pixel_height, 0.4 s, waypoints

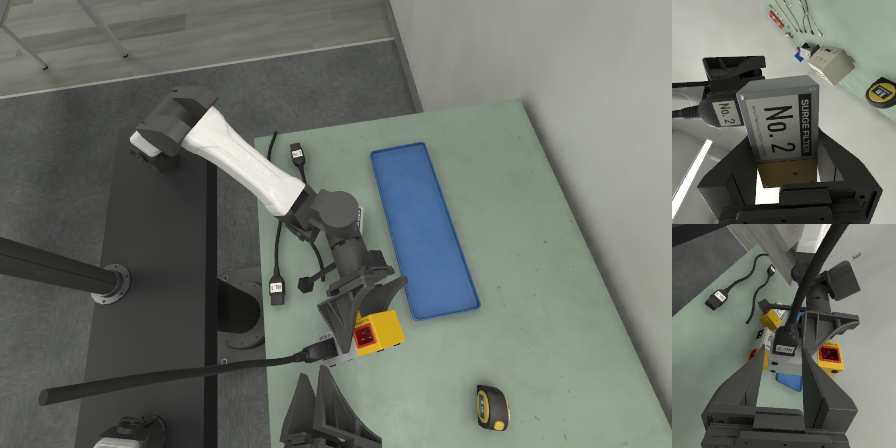R -60 494 -43, 10 42 90, 67 -70 25, 47. L 7 525 9, 32 -1 -95, 63 75 20, 65. Camera 723, -5 93 36, 100 5 0

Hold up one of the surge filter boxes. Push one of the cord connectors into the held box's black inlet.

R308386235 L357339197500500500490
